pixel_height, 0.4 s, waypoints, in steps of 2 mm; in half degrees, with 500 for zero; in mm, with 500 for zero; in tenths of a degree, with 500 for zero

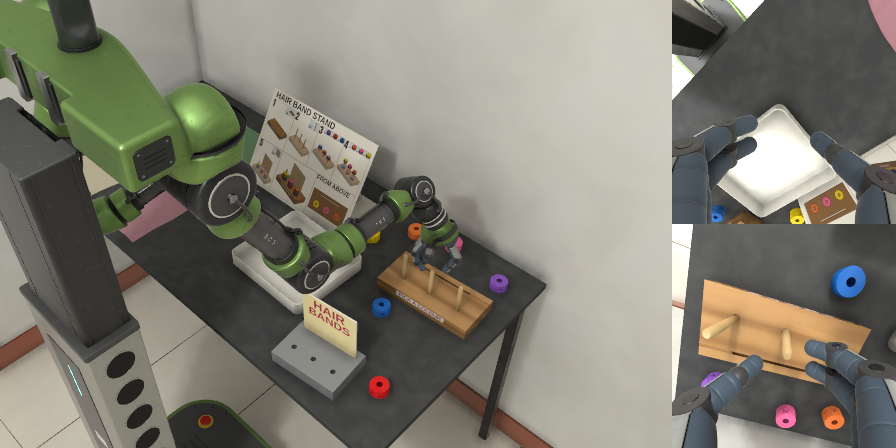R 242 1289 1210, -1 100 0, -95 -1 33, 39, tips 0 -29 146, 12 28 147, -12 28 147. L -317 1221 1367, 0 100 0, -1 0 100, 50, tips 0 34 145, 12 -33 146, -12 -33 146. Base. Camera 2214, 0 69 73, 100 0 0

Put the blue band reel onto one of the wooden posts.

R402267468501510499514t500492500i500509500m500509500 L215203497500500500499t500500500i500500500m500500500 B500500500
